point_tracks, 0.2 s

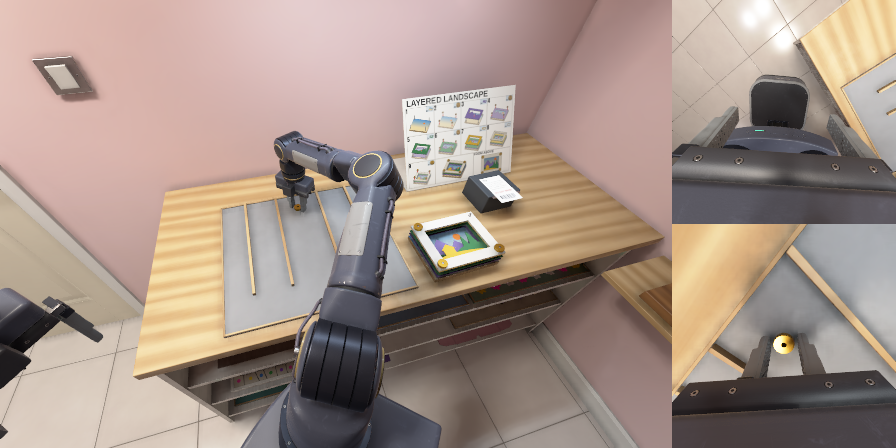R -124 -59 958, -1 67 74, 89 34 -30, 33. L -362 191 366, 0 67 74, 43 -67 61, 110. Base. Head -64 48. Camera 691, 0 -67 -74
0: (293.1, 175.8, 0.869)
1: (290.0, 202.2, 0.966)
2: (303.8, 207.4, 0.950)
10: (-47.9, 339.7, 0.277)
11: (93.4, 329.8, 0.406)
12: (-15.2, 433.6, 0.327)
base: (0.000, 0.000, 0.000)
head: (-1.126, 0.833)

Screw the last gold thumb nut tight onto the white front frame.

0: (293.1, 175.7, 0.869)
1: (294.2, 203.7, 0.961)
2: (299.4, 205.7, 0.955)
10: (-47.7, 339.7, 0.278)
11: (93.5, 329.8, 0.406)
12: (-15.2, 433.5, 0.327)
head: (-1.123, 0.834)
